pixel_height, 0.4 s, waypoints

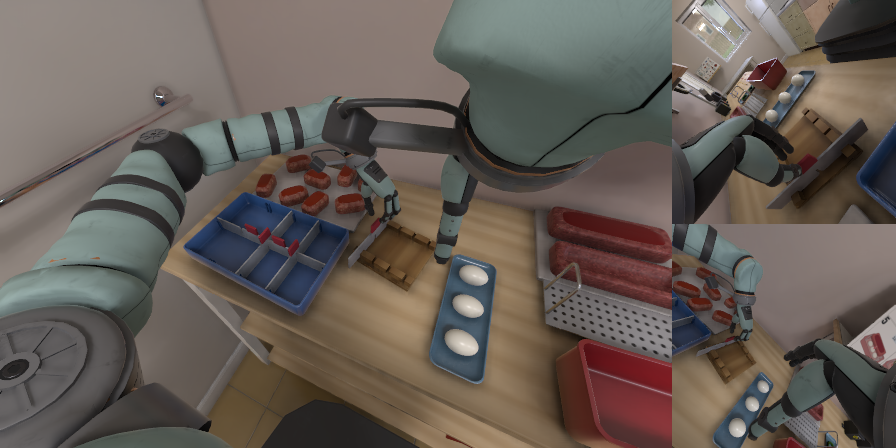R 102 188 177, 0 100 0, 43 0 90, 81, tips 13 -10 103, 18 89 104, 3 90 105. L 65 401 385, 0 100 -1, -78 1 62, 16, tips 13 -25 105, 18 -54 105, 4 -54 105. Base. Head 26 41. Camera 490, -4 74 67, 100 6 0

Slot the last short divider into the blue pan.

R452213302 L376220067500500500489t500493500i500507500m500506500 B500500500
